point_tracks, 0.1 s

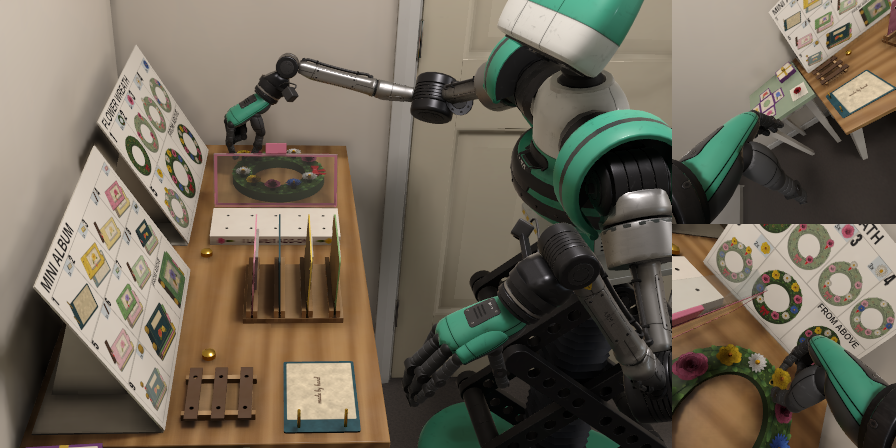R -209 -160 1933, -4 86 51, -96 11 -27, 17, tips 15 24 124, 16 65 126, 7 45 63, -10 43 56, -22 42 51. L 152 198 1072, -3 86 52, 99 -3 12, 96, tips 15 12 123, 21 -106 124, 4 -106 125, -13 -107 122, -28 -104 102. Base. Camera 924, 3 -86 -52
0: (241.7, 102.6, 1.873)
1: (250.5, 151.4, 1.938)
2: (234.6, 152.8, 1.929)
3: (0.015, 0.024, 0.124)
4: (0.016, 0.065, 0.126)
5: (0.007, 0.045, 0.063)
6: (-0.010, 0.043, 0.056)
7: (-0.022, 0.042, 0.051)
10: (466.9, 303.9, 1.010)
11: (500.9, 378.7, 1.079)
12: (410.6, 383.5, 1.065)
13: (0.015, 0.012, 0.123)
14: (0.021, -0.106, 0.124)
15: (0.004, -0.106, 0.125)
16: (-0.013, -0.107, 0.122)
17: (-0.028, -0.104, 0.102)
base: (0.000, 0.000, 0.000)

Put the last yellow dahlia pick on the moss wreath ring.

0: (241.7, 104.5, 1.875)
1: (247.1, 153.4, 1.938)
2: (237.9, 154.3, 1.933)
3: (0.016, 0.035, 0.122)
4: (0.017, 0.052, 0.122)
6: (-0.010, 0.042, 0.056)
7: (-0.021, 0.041, 0.051)
10: (466.9, 304.0, 1.010)
11: (500.9, 378.9, 1.079)
12: (410.6, 383.7, 1.065)
